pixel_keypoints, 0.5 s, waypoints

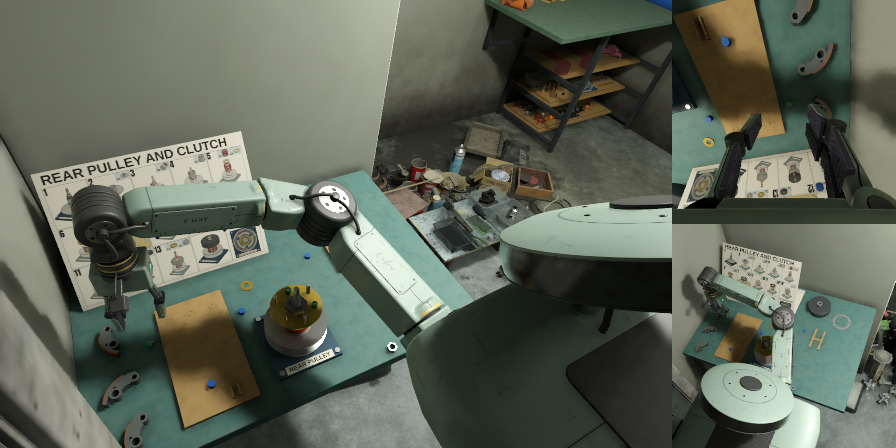R -358 162 816, -7 70 71, -96 14 -23, 57. Base. Camera 1699, 7 -70 -71

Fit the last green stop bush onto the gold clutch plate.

R292609576320661561297665575 B500500500
